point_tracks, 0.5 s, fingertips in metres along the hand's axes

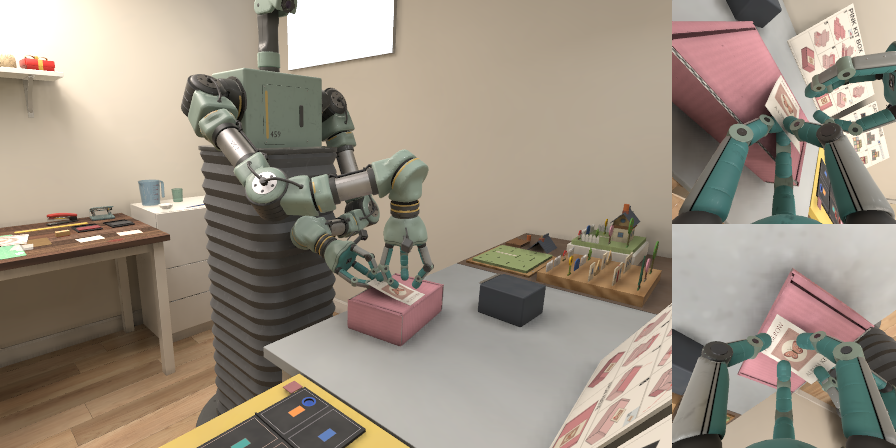R 152 122 878, 6 95 31, -80 -14 58, 34, tips 0 -25 147, 22 12 147, -21 12 147. L 99 134 949, 75 47 -47, 28 -87 -41, 0, tips 0 7 146, 6 -3 146, -4 -3 146. Base. Camera 1236, 1 -97 -22
0: (403.9, 226.8, 0.841)
1: (415.3, 281.1, 0.862)
2: (393.3, 275.6, 0.894)
3 thumb: (0.000, -0.025, 0.147)
4 index: (0.022, 0.012, 0.147)
5 middle: (-0.021, 0.012, 0.147)
10: (338.6, 253.7, 1.006)
11: (377.7, 275.7, 0.945)
12: (375.0, 282.5, 0.953)
13 thumb: (0.000, 0.007, 0.146)
14 index: (0.006, -0.003, 0.146)
15 middle: (-0.004, -0.003, 0.146)
base: (0.000, 0.000, 0.000)

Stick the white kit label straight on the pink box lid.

0: (406.9, 241.7, 0.865)
1: (418.1, 294.1, 0.886)
2: (396.7, 288.4, 0.917)
10: (338.5, 253.8, 1.006)
11: (380.0, 269.9, 0.938)
12: (372.7, 288.2, 0.960)
13 thumb: (0.000, -0.018, 0.128)
14 index: (-0.023, 0.013, 0.119)
15 middle: (0.026, 0.015, 0.117)
